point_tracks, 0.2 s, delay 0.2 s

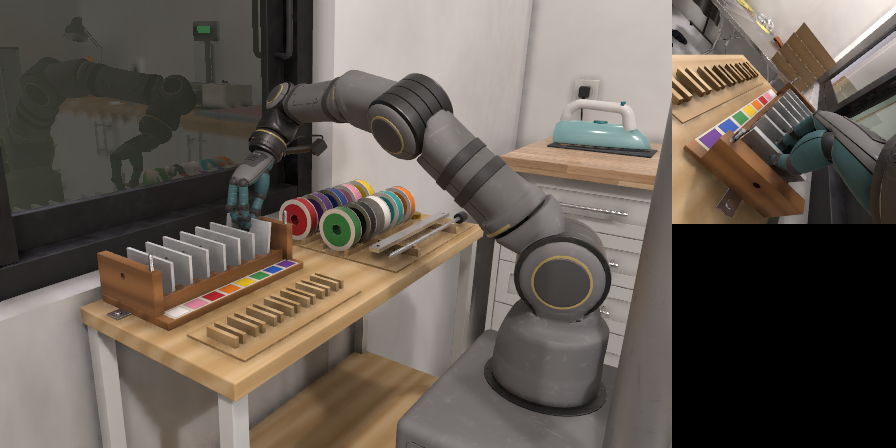R -143 -6 900, -6 98 21, -57 14 -81, 0, tips 12 32 104, 17 45 105, 3 46 106. Base. Camera 322, 2 -95 -30
0: (250.0, 146.1, 0.874)
1: (251.9, 218.8, 0.908)
2: (243.3, 220.5, 0.891)
3: (0.012, 0.032, 0.104)
4: (0.017, 0.045, 0.105)
5: (0.003, 0.046, 0.106)
base: (0.000, 0.000, 0.000)

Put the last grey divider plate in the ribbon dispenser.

0: (245.5, 151.1, 0.867)
1: (249.0, 223.7, 0.904)
2: (240.4, 225.8, 0.888)
3: (0.014, 0.046, 0.100)
4: (0.017, 0.036, 0.102)
5: (0.004, 0.041, 0.104)
